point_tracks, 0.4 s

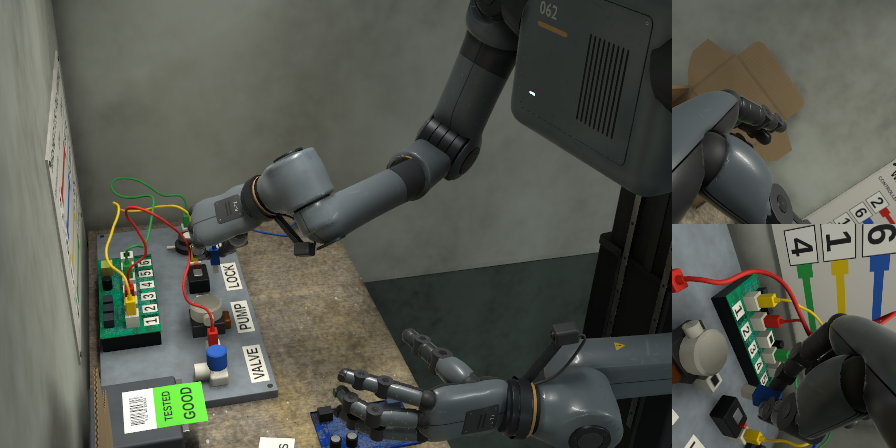R -184 36 1266, -20 35 92, -95 14 -26, 0, tips 23 35 124, 25 59 125, 6 44 67, -13 40 59. L 50 149 906, -78 -38 50, 62 -33 71, 96, tips 17 13 122, 29 -106 123, 6 -107 125, -18 -107 121. Base. Camera 788, 2 -87 -49
0: (219.4, 219.0, 1.156)
1: (220.0, 245.8, 1.269)
2: (206.9, 247.7, 1.264)
3: (0.023, 0.035, 0.124)
4: (0.025, 0.059, 0.125)
5: (0.006, 0.044, 0.067)
6: (-0.013, 0.040, 0.059)
10: (476.7, 416.1, 0.846)
11: (410.9, 337.6, 0.947)
12: (348.4, 386.1, 0.865)
13: (0.017, 0.013, 0.122)
14: (0.029, -0.106, 0.123)
15: (0.006, -0.107, 0.125)
16: (-0.018, -0.107, 0.121)
base: (0.000, 0.000, 0.000)

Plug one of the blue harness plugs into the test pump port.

0: (210.2, 259.4, 1.173)
1: (207.0, 266.3, 1.290)
2: (193.8, 268.9, 1.284)
3: (0.028, 0.065, 0.111)
4: (0.023, 0.031, 0.111)
10: (476.6, 416.3, 0.846)
11: (410.9, 337.7, 0.947)
12: (348.4, 386.1, 0.865)
